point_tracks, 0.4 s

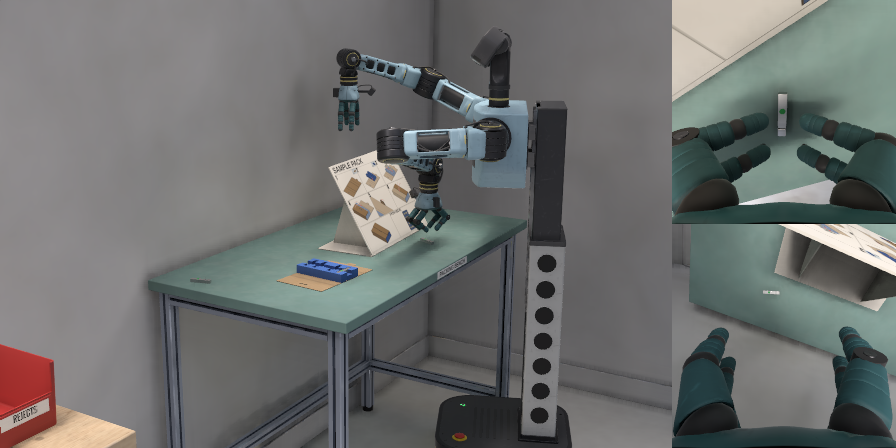R 44 -339 3230, 1 97 25, -17 25 -95, 112, tips 19 -66 131, 19 66 131, -19 66 131, -19 -66 131. L 293 27 3031, 1 97 25, 84 -14 52, 26, tips 19 21 109, 19 -21 109, -19 -21 109, -19 21 109. Base. Camera 1684, -1 -97 -25
0: (347.8, 87.9, 3.200)
1: (351.0, 120.5, 3.292)
2: (344.8, 126.3, 3.167)
3: (0.019, -0.066, 0.131)
4: (0.019, 0.066, 0.131)
5: (-0.019, 0.066, 0.131)
6: (-0.019, -0.066, 0.131)
10: (427.6, 194.9, 3.001)
11: (432.5, 230.5, 3.043)
12: (421.2, 232.6, 3.020)
13: (0.019, 0.021, 0.109)
14: (0.019, -0.021, 0.109)
15: (-0.019, -0.021, 0.109)
16: (-0.019, 0.021, 0.109)
base: (0.000, 0.000, 0.000)

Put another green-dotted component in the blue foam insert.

10: (427.0, 198.3, 3.003)
11: (432.0, 233.9, 3.045)
12: (420.6, 236.0, 3.021)
16: (-0.019, 0.020, 0.109)
